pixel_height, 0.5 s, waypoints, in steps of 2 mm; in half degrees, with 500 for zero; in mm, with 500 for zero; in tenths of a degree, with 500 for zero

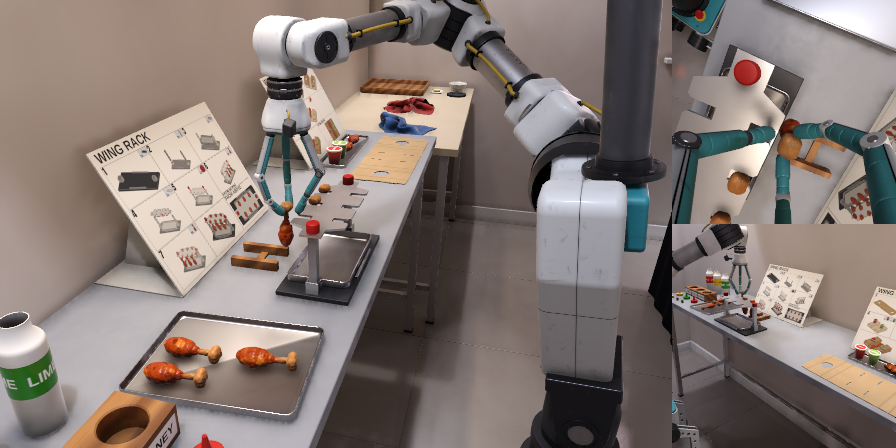R -86 395 910, 0 100 0, -93 0 36, 23, tips 0 -17 198, 16 8 199, -17 9 199. Base. Camera 1399, 0 43 90, 100 0 0

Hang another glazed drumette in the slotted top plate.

R308210499500500500485t500500500i496499499m504499499 B500500500
